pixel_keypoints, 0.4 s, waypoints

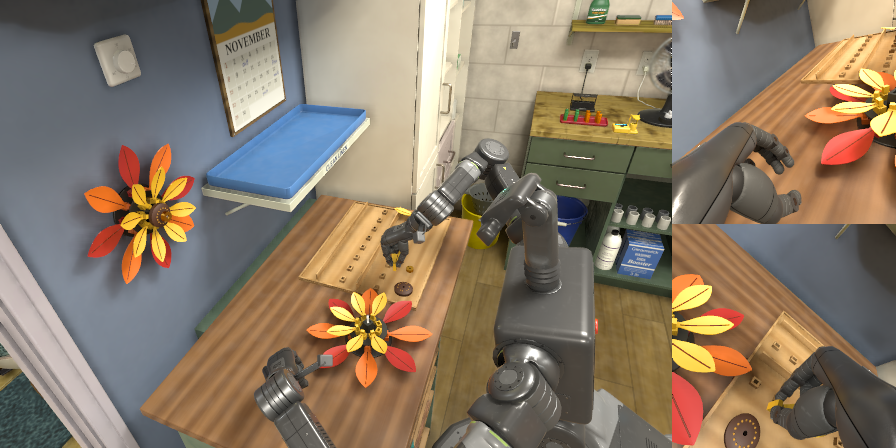R 169 111 1236, 8 82 57, -92 -15 35, 0, tips 15 37 125, 16 56 126, 6 45 63, -10 43 56, -22 42 51. L -83 353 1003, 29 57 76, 46 62 -64, 26, tips 15 -26 124, 24 -68 126, 6 -67 125, -10 -40 66, -21 -39 60. Base. Camera 920, -6 -82 -57

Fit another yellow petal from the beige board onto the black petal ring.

R548532435552586437547580442t502513496i502486495m500500500r500500500l500500500 L444697500467734502461713498t500500500i500500500m500500500r500500500l500500500 B500500500
